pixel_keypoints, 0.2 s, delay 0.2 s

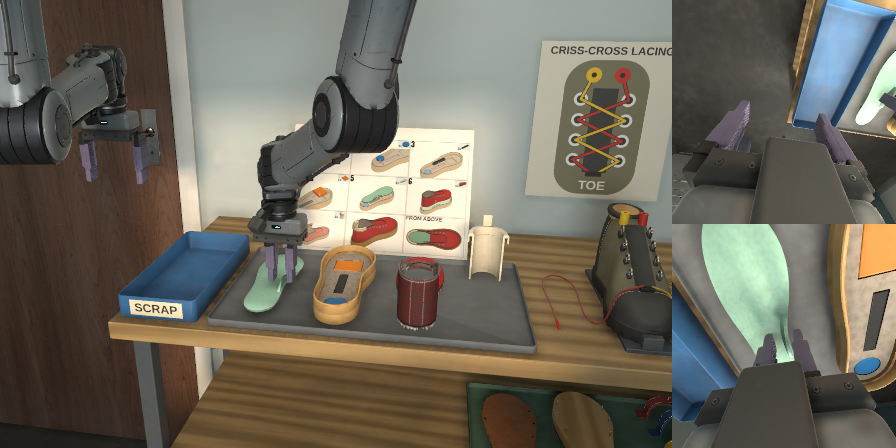R -106 98 1193, 0 94 35, 98 7 -20, 26. L -425 -95 1176, 0 94 35, 99 6 -16, 94. Base. Camera 548, 0 -94 -35

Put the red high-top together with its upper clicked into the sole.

R444487499440572497451574502 L274334500 B500500500
